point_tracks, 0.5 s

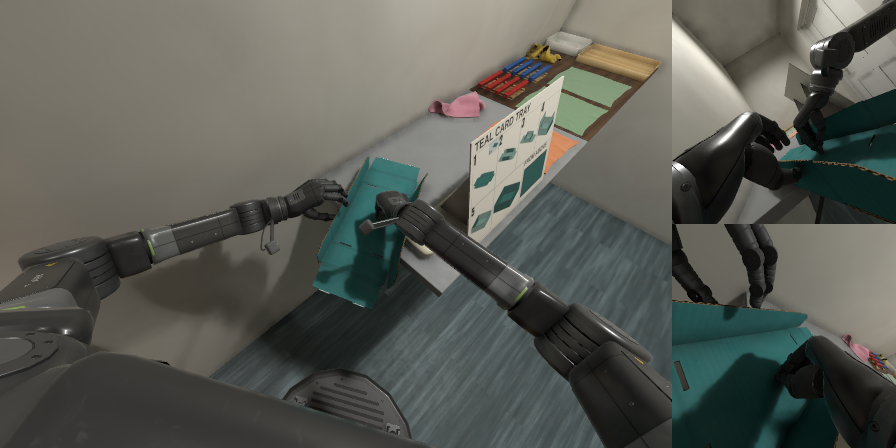R 124 -14 756, -3 41 91, -19 -90 40, 0, tips 13 55 119, 20 47 124, 3 51 124, -13 51 122, -27 53 109. L 5 -41 701, 72 16 68, -60 65 48, 37, tips 19 -17 126, 21 -69 126, 4 -70 125, -12 -70 122, -28 -72 109. Base. Head 14 52. Camera 1412, 0 -60 -80
0: (389.1, 196.3, 0.646)
1: (380.7, 221.3, 0.752)
2: (378.9, 214.9, 0.760)
3: (0.013, 0.055, 0.119)
4: (0.020, 0.047, 0.124)
5: (0.003, 0.051, 0.124)
6: (-0.013, 0.051, 0.122)
7: (-0.027, 0.053, 0.109)
10: (299.5, 196.3, 0.619)
11: (330.5, 214.3, 0.714)
12: (343.9, 199.3, 0.687)
13: (0.019, -0.017, 0.126)
14: (0.021, -0.069, 0.126)
15: (0.004, -0.070, 0.125)
16: (-0.012, -0.070, 0.122)
17: (-0.028, -0.072, 0.109)
base: (0.000, 0.000, 0.000)
head: (0.245, 0.909)

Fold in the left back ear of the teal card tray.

0: (388.7, 198.2, 0.652)
1: (380.5, 223.1, 0.756)
2: (378.6, 216.6, 0.765)
3: (0.012, 0.044, 0.121)
4: (0.024, 0.051, 0.126)
5: (0.003, 0.051, 0.125)
10: (291.1, 196.2, 0.634)
11: (323.3, 213.2, 0.728)
12: (334.7, 199.9, 0.703)
13: (0.015, -0.023, 0.125)
14: (0.021, -0.070, 0.126)
15: (0.004, -0.070, 0.126)
